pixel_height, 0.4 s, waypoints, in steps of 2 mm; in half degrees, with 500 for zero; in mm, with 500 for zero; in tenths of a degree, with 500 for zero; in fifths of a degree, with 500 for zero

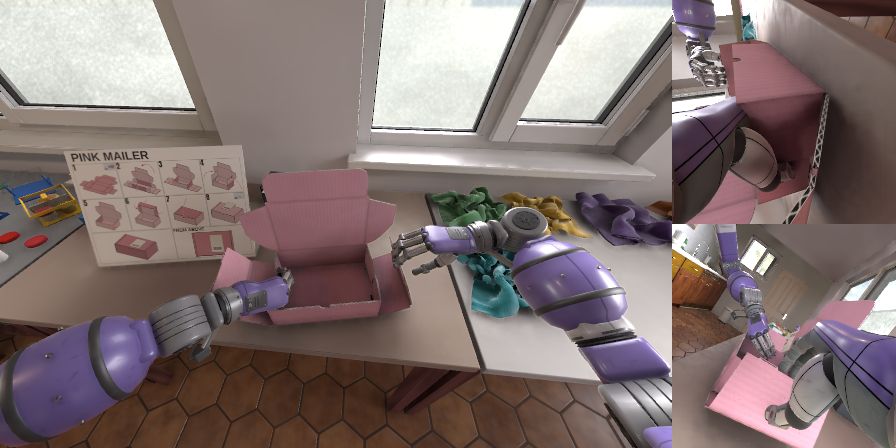R 159 405 297, -58 82 0, -82 -58 0, 44, tips 15 18 124, 21 77 126, 4 76 125, -12 77 122. L -137 471 302, -1 55 83, -100 0 -1, 0, tips 14 -38 123, 20 -50 125, 3 -49 125, -12 -48 121. Base. Head 0 43. Camera 1307, 0 68 73, 100 0 0

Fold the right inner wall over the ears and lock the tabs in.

R422276432499509478499t501500500i500500500m500500500r500500500 L278281415502500500500t505468484i499520490m503512492r500504498
